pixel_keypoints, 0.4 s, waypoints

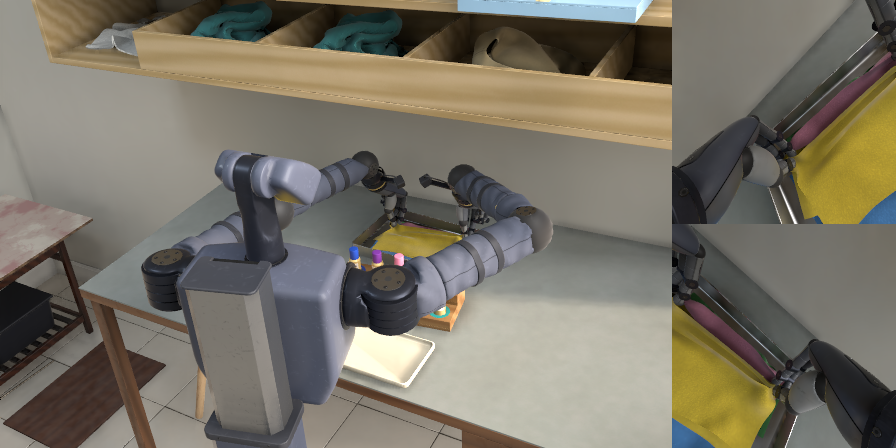R 339 25 1970, 3 90 44, 45 -41 80, 0, tips 16 34 123, 24 45 124, 6 42 123, -10 43 56, -22 41 51. L 162 -7 2094, 3 90 44, -69 34 -64, 0, tips 19 -39 123, 26 -51 125, 5 -39 121, -10 -43 56, -22 -42 51. Base. Camera 1128, -10 -85 -52

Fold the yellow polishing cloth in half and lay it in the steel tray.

R631450500628515500630510500t501518493i498499497m500503498r500499502l500499502 L558435500555496501560492501t499486494i497504497m501493501r500501503l500501502 B500500500
